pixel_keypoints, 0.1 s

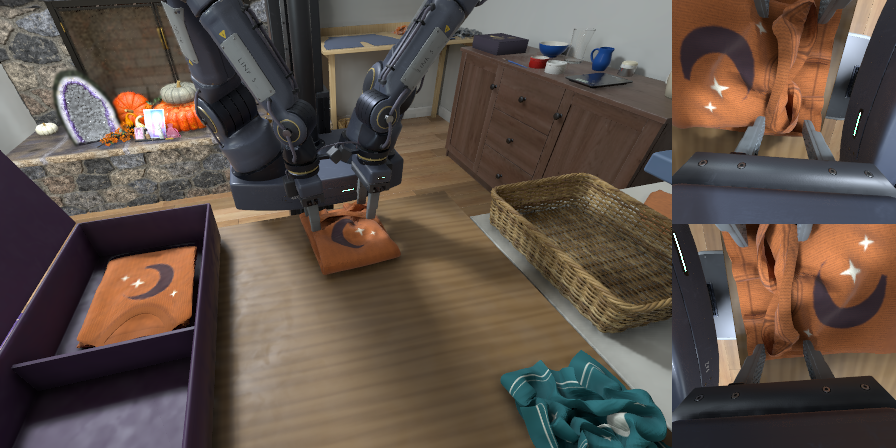R -53 -13 754, 10 77 63, 30 58 -76, 50. L 70 -41 782, -4 80 60, -30 -58 75, 50. Base. Camera 485, -3 -79 -61

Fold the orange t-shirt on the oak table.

R468422495473478496480504495 L535405497525463497535487497 B500500500
